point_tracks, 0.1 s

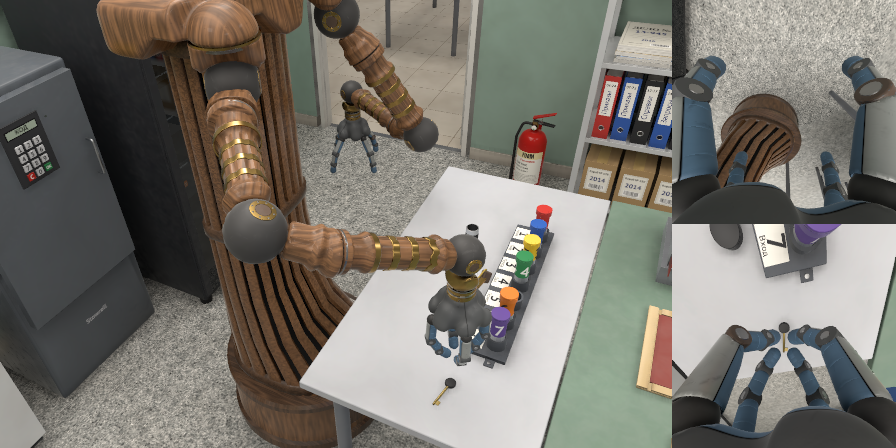R 270 282 1291, 7 79 61, 8 61 -79, 22, tips 0 -21 179, 21 0 179, 0 21 179, -21 0 179. L 75 -259 2268, 6 79 61, 77 -43 47, 195, tips 0 110 179, 110 0 179, 0 -110 179, -110 0 179. Base. Camera 1937, -6 -79 -61
0: (458.4, 311.9, 1.217)
1: (453.0, 341.7, 1.308)
2: (457.6, 356.3, 1.274)
3: (0.000, -0.021, 0.179)
4: (0.021, 0.000, 0.179)
5: (0.000, 0.021, 0.179)
6: (-0.021, 0.000, 0.179)
10: (352.6, 130.3, 2.195)
11: (374.2, 147.4, 2.319)
12: (332.8, 167.8, 2.217)
13: (0.000, 0.110, 0.179)
14: (0.110, 0.000, 0.179)
15: (0.000, -0.110, 0.179)
16: (-0.110, 0.000, 0.179)
base: (0.000, 0.000, 0.000)

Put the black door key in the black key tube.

0: (454.6, 326.9, 1.229)
1: (449.5, 355.7, 1.318)
2: (453.8, 370.5, 1.285)
6: (-0.020, 0.000, 0.179)
10: (352.7, 130.3, 2.195)
11: (374.3, 147.4, 2.319)
12: (332.9, 167.7, 2.217)
